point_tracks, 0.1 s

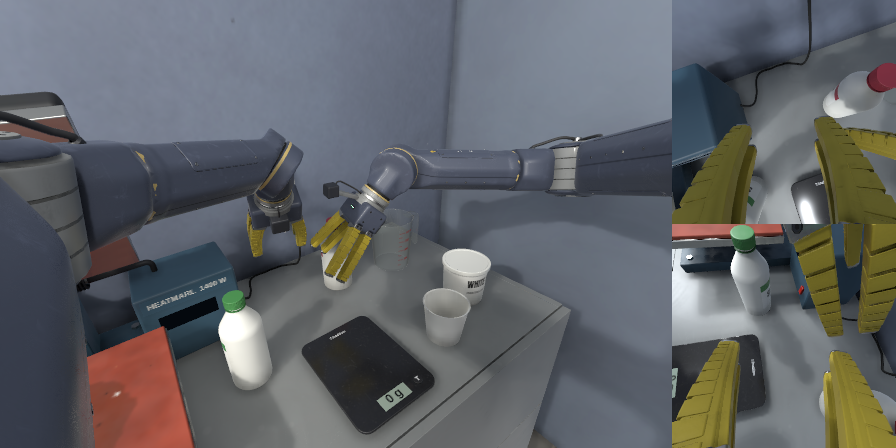R -22 79 678, -59 79 16, -30 -40 86, 96. L -125 39 697, -10 56 82, 94 -21 26, 72. Camera 532, -7 -90 -44
0: (359.0, 215.3, 0.659)
1: (332.6, 276.0, 0.628)
2: (317.2, 247.8, 0.728)
10: (274.1, 207.6, 0.599)
11: (297.7, 236.3, 0.709)
12: (255.6, 245.9, 0.685)

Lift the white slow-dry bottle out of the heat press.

0: (352.5, 235.0, 0.643)
1: (318.1, 294.7, 0.600)
2: (303.5, 261.6, 0.705)
10: (273.9, 196.4, 0.603)
11: (293.6, 234.2, 0.704)
12: (256.1, 245.8, 0.670)
